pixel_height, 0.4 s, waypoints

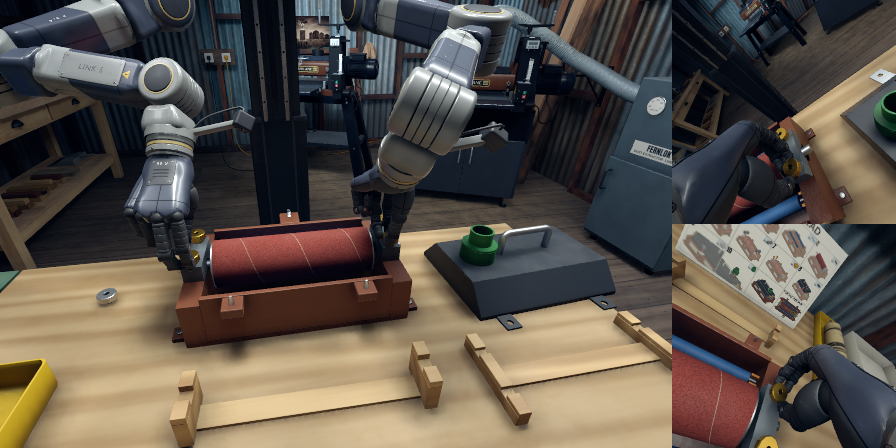R -213 282 418, 0 100 -1, 6 -1 -100, 12, tips 6 35 122, 24 63 125, 7 61 125, -10 43 56, -22 42 51. L 80 278 471, -1 100 0, 23 0 -97, 15, tips 12 -32 124, 24 -66 126, 6 -58 124, -10 -43 56, -22 -42 51. Base. Camera 397, 0 48 88, 100 0 0

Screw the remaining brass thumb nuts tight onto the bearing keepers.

R189253115501499500488t509513496i498488496m500498499r501499500l501499501 L388233119500500499514t503508500i500495499m501489501r500501502l500500500 B501500500
